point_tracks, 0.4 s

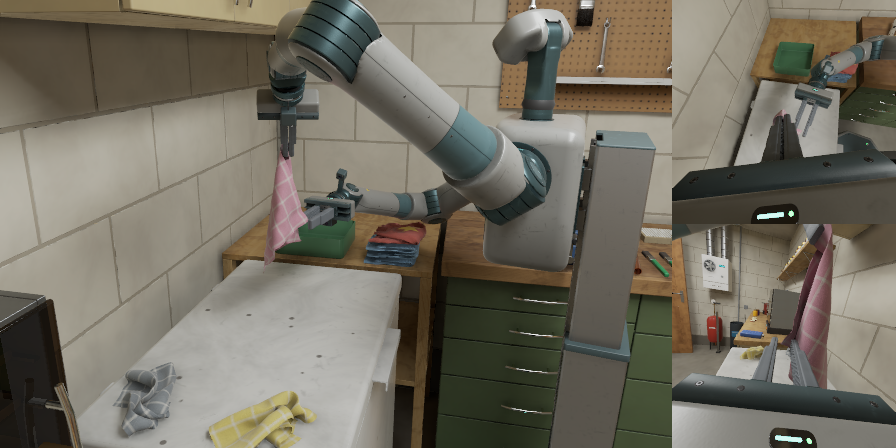R -75 -3 1360, -41 28 -87, -91 -13 39, 23. L -110 -172 1287, -6 57 82, 100 -2 9, 2. Base. Camera 665, 1 -95 -30
0: (325.1, 209.3, 1.464)
1: (312.4, 222.9, 1.351)
2: (296.6, 220.6, 1.368)
10: (287.1, 110.8, 1.188)
11: (292.2, 148.7, 1.288)
12: (282.7, 148.8, 1.286)
base: (0.000, 0.000, 0.000)

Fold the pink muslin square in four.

0: (324.5, 209.4, 1.464)
1: (310.5, 222.8, 1.352)
2: (297.2, 220.9, 1.366)
10: (287.1, 110.8, 1.188)
11: (292.9, 148.7, 1.288)
12: (282.0, 148.8, 1.286)
